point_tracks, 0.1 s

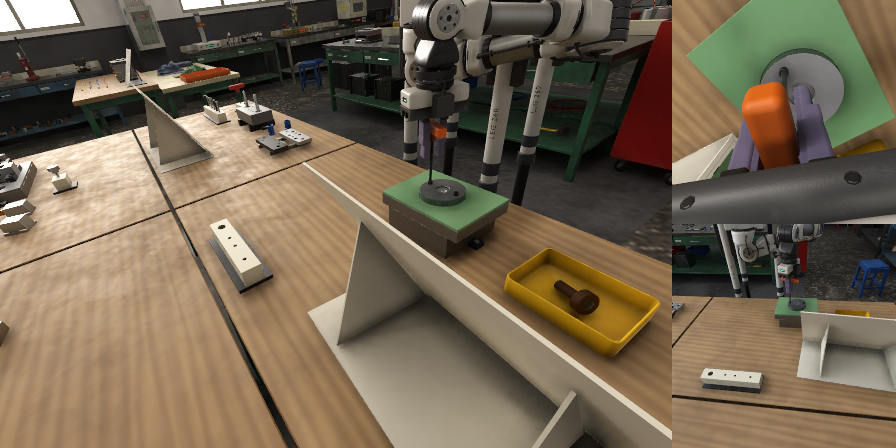R 190 -145 641, 12 82 56, 97 -21 10, 17. Base. Camera 429, -11 -82 -56
0: (433.6, 85.6, 0.575)
1: (421.9, 151.5, 0.639)
2: (439.5, 147.9, 0.643)
base: (0.000, 0.000, 0.000)

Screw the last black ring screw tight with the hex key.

0: (433.7, 86.2, 0.575)
1: (425.5, 150.1, 0.645)
2: (436.0, 150.2, 0.639)
